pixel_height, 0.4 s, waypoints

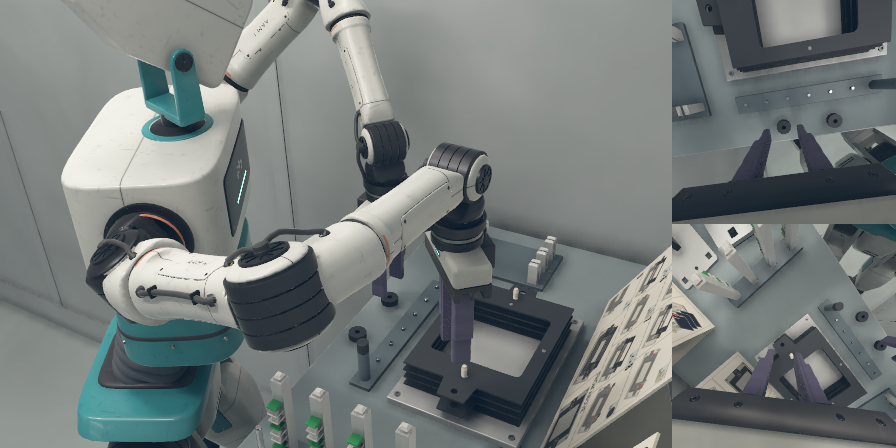R 115 698 791, 1 100 0, -18 0 98, 36. L 37 789 1060, 0 100 1, -54 0 -84, 48. Base. Camera 828, -3 53 84, 100 6 0

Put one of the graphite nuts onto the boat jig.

R454341130500500501500 L388295004500499500500 B500500500
